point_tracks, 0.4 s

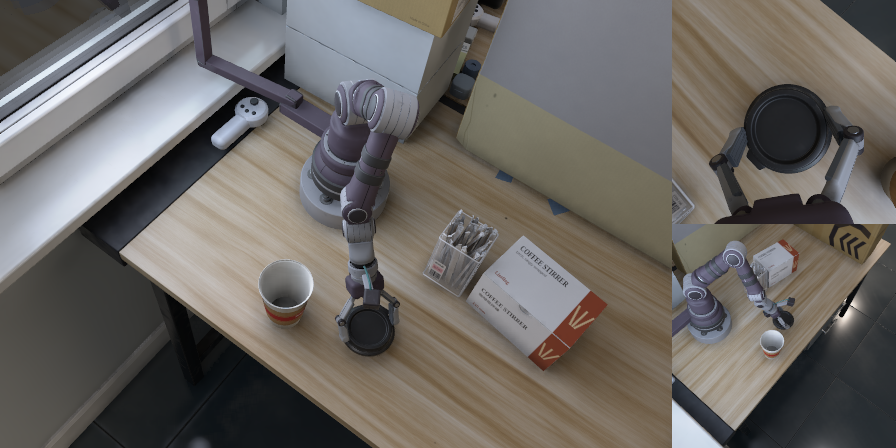R 55 169 995, 11 87 49, -92 27 -27, 76. Camera 965, 9 -53 -84
0: (362.0, 265.4, 0.936)
1: (394.9, 317.5, 1.008)
2: (341.3, 336.0, 0.982)

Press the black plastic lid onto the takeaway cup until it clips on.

0: (357.7, 230.1, 0.863)
1: (387.7, 292.0, 0.931)
2: (338.4, 306.0, 0.911)
